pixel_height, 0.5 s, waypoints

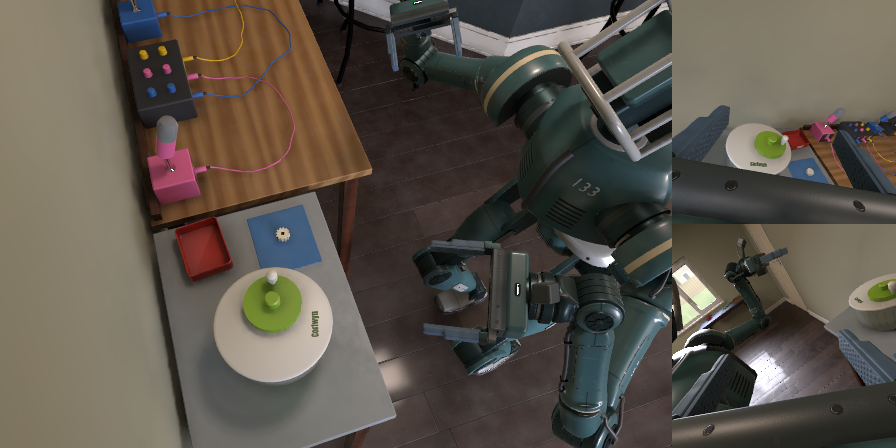R 186 732 781, 7 18 -98, -95 31 -1, 110. L 153 695 292, -97 17 17, 15 -12 98, 110. Base. Camera 1121, 2 87 49, 100 -2 0

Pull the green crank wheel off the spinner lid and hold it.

R423056388500500500500 L432286425500500500500 B594446541
